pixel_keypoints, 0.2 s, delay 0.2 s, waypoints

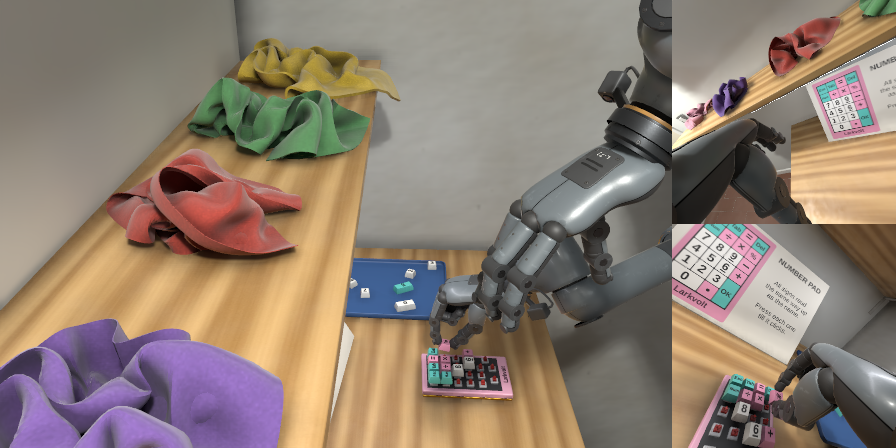R 182 187 1040, -23 84 48, -91 -37 21, 3, tips 16 33 123, 25 60 125, 6 44 72, -13 40 65. L 191 54 574, 3 88 47, 95 -17 27, 96, tips 17 13 122, 29 -106 123, 6 -107 125, -18 -107 121. Camera 715, -3 -88 -47

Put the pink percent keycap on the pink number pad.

R634582499615672500604666499t501502500i500497500m500500501r500500500 L725406502760569502651609501
